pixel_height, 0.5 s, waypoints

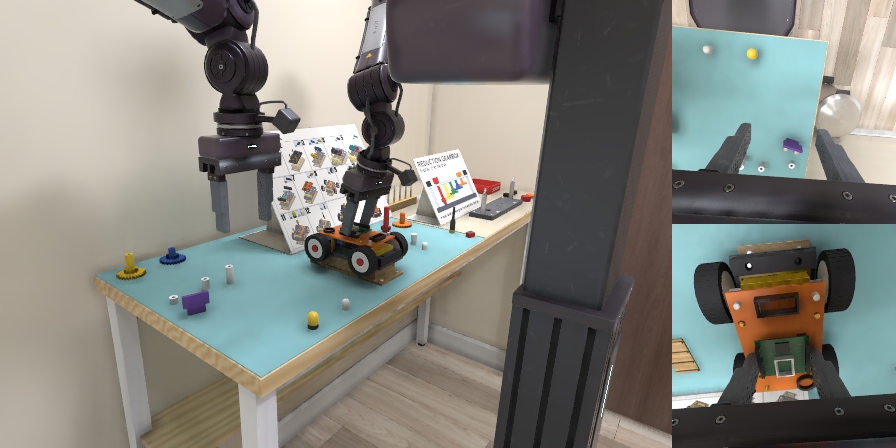R 43 269 872, -22 96 14, -64 -3 -77, 51. L -133 181 623, 0 100 0, -64 0 -77, 67. Base. Camera 364, 0 29 96, 100 -1 0

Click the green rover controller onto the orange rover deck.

R355225094499500499515 L244217182500500500500 B500499500
